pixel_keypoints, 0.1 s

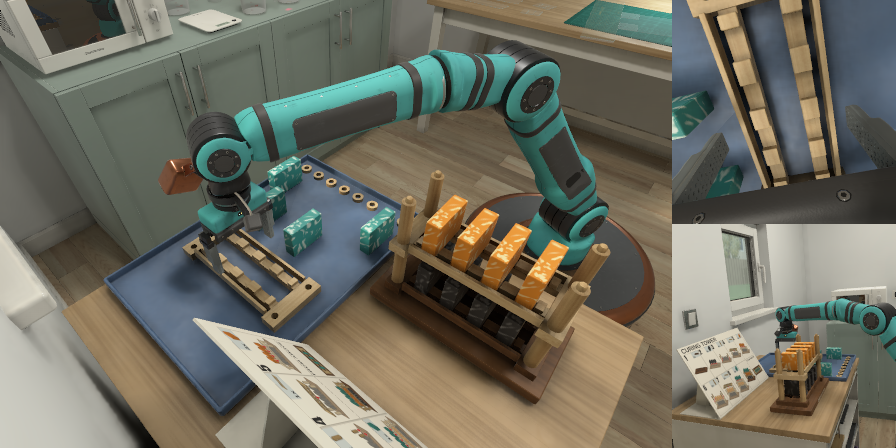R -172 45 759, 1 71 70, -67 53 -52, 110. Camera 1436, -1 -71 -70

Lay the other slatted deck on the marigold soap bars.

R396465503
